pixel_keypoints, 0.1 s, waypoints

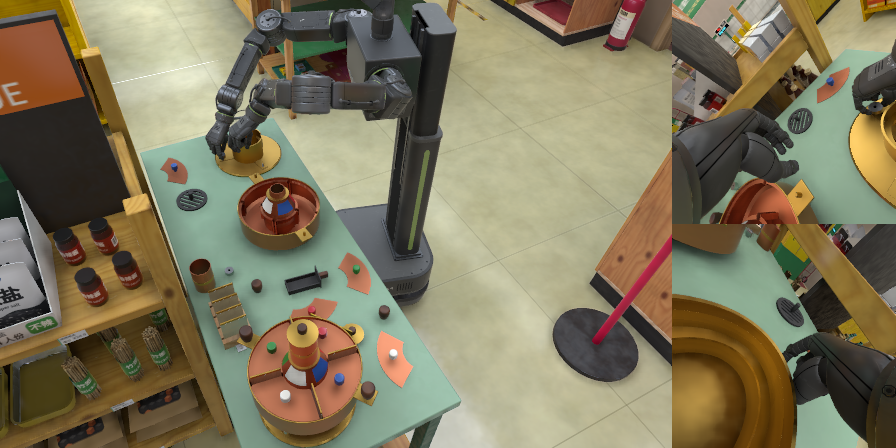R -398 -242 1767, -4 68 73, -49 62 -61, 4, tips 2 28 104, 23 51 105, 6 38 58, -9 34 52, -18 34 47. L -291 -239 1569, -1 68 73, 93 -27 26, 16, tips 13 -25 105, 20 -54 105, 5 -53 105, -9 -34 56, -18 -33 50. Base. Camera 1170, 1 -68 -74

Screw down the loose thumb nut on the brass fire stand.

R382353500387394498385397502t509508498i494493497m500500499r500500499l500500499 L401336500413382501400387499t500500500i500500500m500500500r500501499l501500499 B500500500
